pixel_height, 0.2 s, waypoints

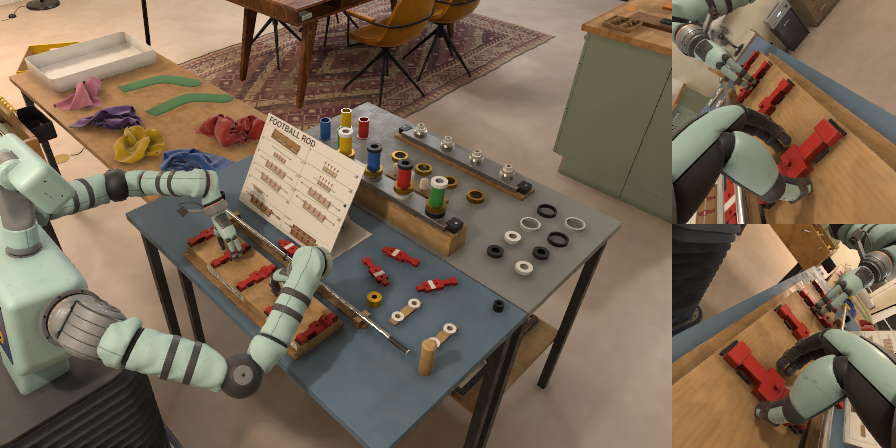R -128 1041 968, 2 100 1, -72 0 69, 43, tips 13 12 105, 18 67 105, 4 67 106. L -295 1042 1140, 1 100 2, -69 -1 73, 43, tips 13 -12 104, 18 -67 105, 3 -67 105. Base. Camera 1089, 0 64 77, 100 0 0

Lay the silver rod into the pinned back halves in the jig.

R289291072500510500501t500500500i500500500m500500500 L226241071500490500500t500500500i500500500m500500500 B500500500
